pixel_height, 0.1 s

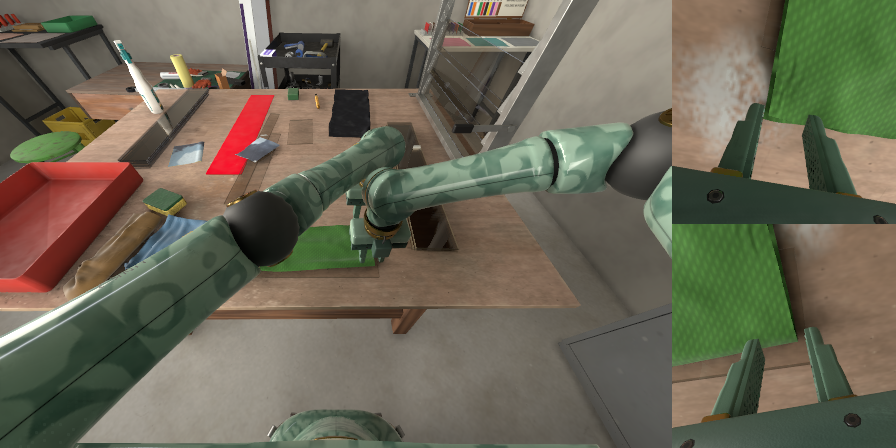R 83 459 284, -1 100 5, 100 1 6, 34. L 74 458 398, -7 100 -2, -100 -7 -4, 32. Base. Head 0 50. Camera 497, 0 77 64, 100 0 0

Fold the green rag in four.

R371256038500500500500 L363218040501500500500 B500500500
